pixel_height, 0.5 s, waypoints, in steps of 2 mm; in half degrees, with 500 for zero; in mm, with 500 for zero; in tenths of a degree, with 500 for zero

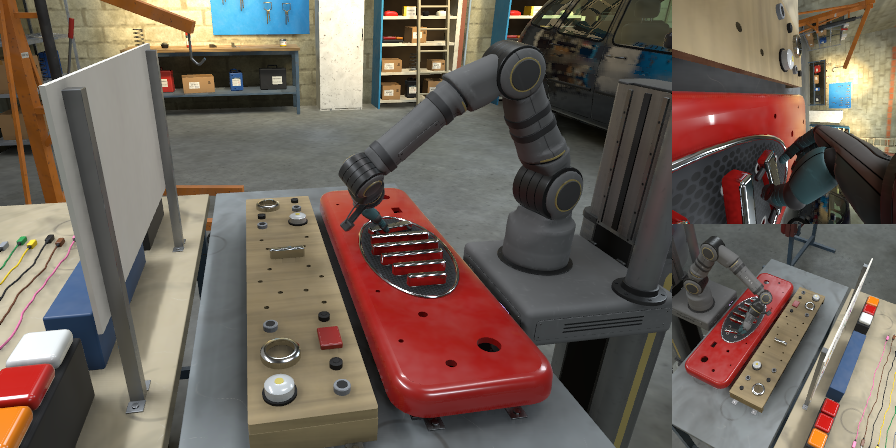R 94 433 970, 55 80 25, -42 0 91, 20, tips 13 17 104, 13 62 105, 5 36 62. Base. Camera 1374, 0 41 91, 100 0 0

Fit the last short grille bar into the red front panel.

R382227466500500500493t499505500i500495500m500500500 B500500500
